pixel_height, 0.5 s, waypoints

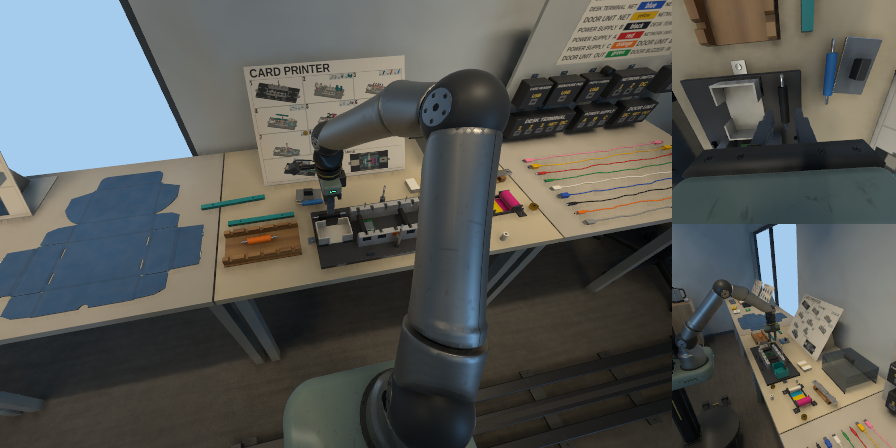R -20 605 571, 0 100 -1, -20 1 98, 28. Base. Head -11 50. Camera 672, 0 77 64, 100 0 0

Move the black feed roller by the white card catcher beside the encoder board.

R328206061500501500500 B500500500
